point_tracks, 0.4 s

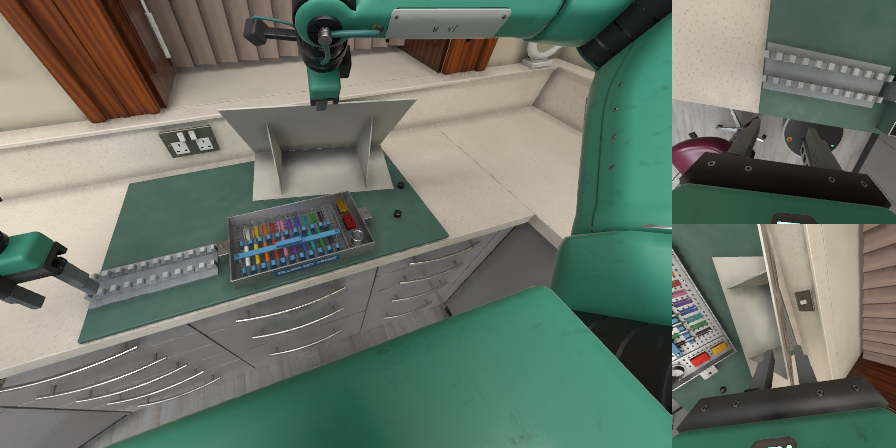R -31 -253 473, -9 0 100, -11 -99 -1, 29. L -448 113 393, 0 63 78, 95 -24 20, 68. Base. Camera 510, 0 -63 -77
0: (320.8, 51.2, 0.353)
1: (320.5, 106.7, 0.473)
2: (317.8, 81.9, 0.473)
10: (-23.5, 253.2, 0.299)
11: (92.0, 284.6, 0.401)
12: (28.7, 300.5, 0.384)
base: (0.000, 0.000, 0.000)

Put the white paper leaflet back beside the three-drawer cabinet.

0: (320.6, 57.3, 0.365)
1: (320.7, 110.0, 0.485)
2: (318.2, 85.8, 0.484)
10: (-23.6, 253.2, 0.300)
11: (92.0, 284.6, 0.401)
12: (28.8, 300.5, 0.384)
